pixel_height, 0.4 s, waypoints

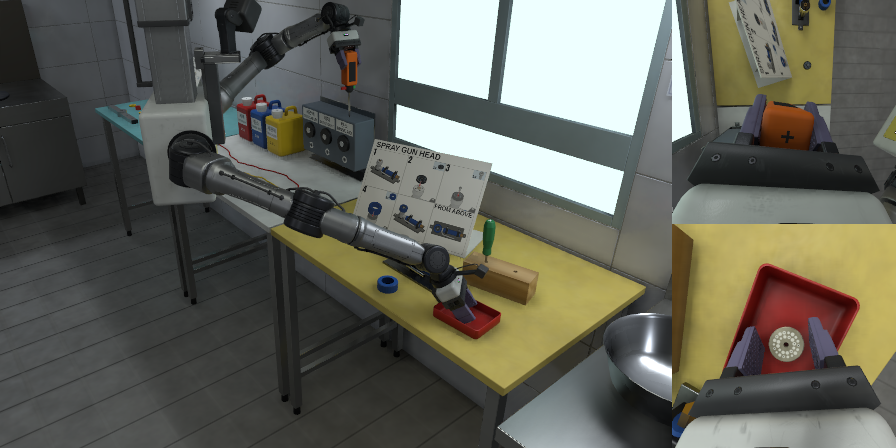R 328 854 1165, 57 80 -16, -28 0 -96, 56. L 43 370 1872, 28 82 -51, -88 0 -48, 42. Base. Camera 884, 0 46 89, 100 1 0

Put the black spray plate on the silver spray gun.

R465284097496492502504 L349062514500500500484 B500500500
